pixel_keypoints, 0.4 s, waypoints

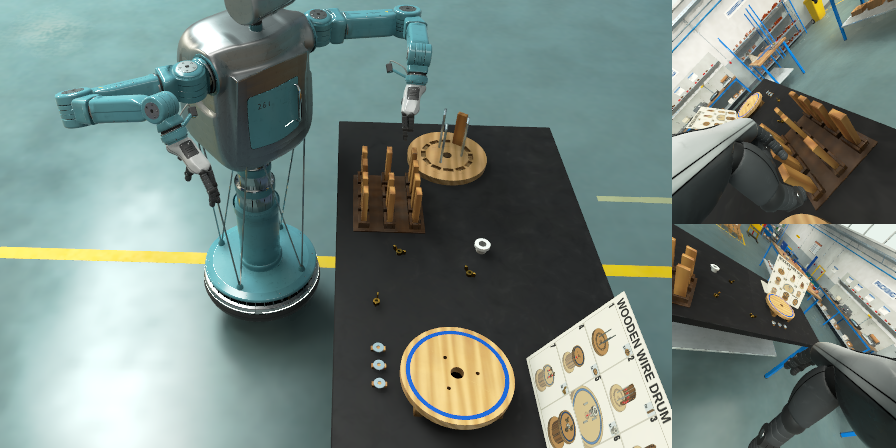R -337 -89 1600, -2 72 69, 69 51 -51, 96, tips 15 -12 123, 21 106 124, 4 106 125. L 211 -283 1925, -2 72 69, 12 -68 72, 29, tips 15 -17 124, 15 -77 125, 6 -44 74. Base. Camera 2157, 2 -72 -69

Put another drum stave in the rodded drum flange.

R360389500352429500379463500 L556332497553374499553391496t500500500i500500500m500500500 B500500500
